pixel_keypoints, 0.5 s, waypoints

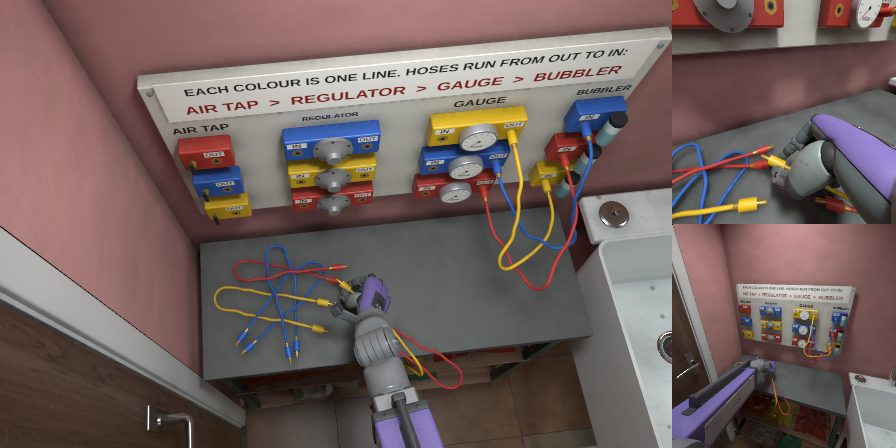R 26 140 1272, -51 3 86, 58 -73 37, 0, tips 16 37 121, 16 62 122, 7 32 71, -8 28 65, -17 31 56. Base. Camera 1277, 0 -40 -92

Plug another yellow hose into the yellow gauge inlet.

R552592482507589469512581472t501513495i501490497m500500499r500501498l500500501 B500500500
